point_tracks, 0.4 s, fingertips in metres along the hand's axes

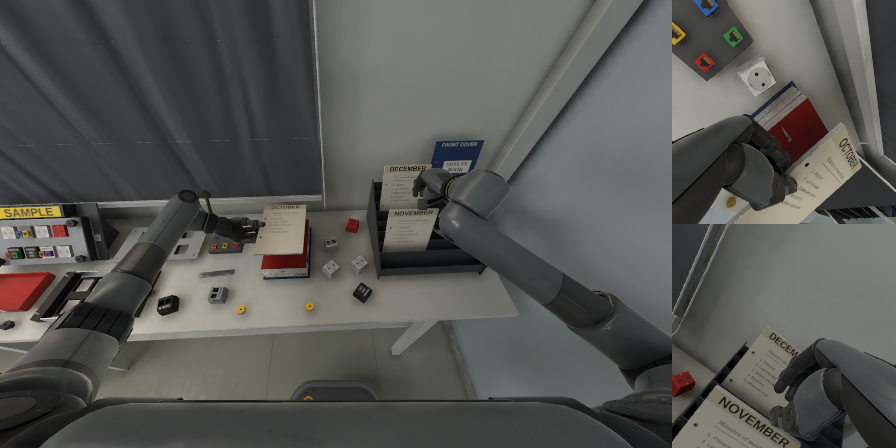R 234 -71 620, -1 40 92, -4 -91 40, 15, tips 16 31 123, 25 63 124, 6 63 124, -14 62 121. L -245 8 743, 100 -9 1, -4 -57 -82, 0, tips 17 -38 123, 24 -54 124, 6 -52 124, -13 -50 121. Base. Head 0 50. Camera 722, 0 -64 -77
0: (438.1, 170.4, 0.510)
1: (420.6, 202.8, 0.613)
2: (418.1, 191.8, 0.627)
3 thumb: (0.016, 0.031, 0.123)
4 index: (0.025, 0.063, 0.124)
5 middle: (0.006, 0.063, 0.124)
6 ring: (-0.014, 0.062, 0.121)
10: (224.9, 228.7, 0.742)
11: (260.1, 223.7, 0.735)
12: (262.0, 227.0, 0.752)
13 thumb: (0.017, -0.038, 0.123)
14 index: (0.024, -0.054, 0.124)
15 middle: (0.006, -0.052, 0.124)
16 ring: (-0.013, -0.050, 0.121)
base: (0.000, 0.000, 0.000)
head: (-0.002, 0.880)

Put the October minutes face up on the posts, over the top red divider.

0: (438.0, 170.4, 0.511)
1: (420.5, 202.7, 0.614)
2: (418.1, 191.8, 0.628)
5 middle: (0.006, 0.062, 0.124)
6 ring: (-0.013, 0.062, 0.120)
10: (227.7, 233.4, 0.762)
11: (262.1, 228.5, 0.755)
12: (263.9, 231.7, 0.771)
13 thumb: (0.022, -0.069, 0.107)
14 index: (0.022, -0.035, 0.115)
15 middle: (0.006, -0.042, 0.119)
16 ring: (-0.013, -0.048, 0.119)
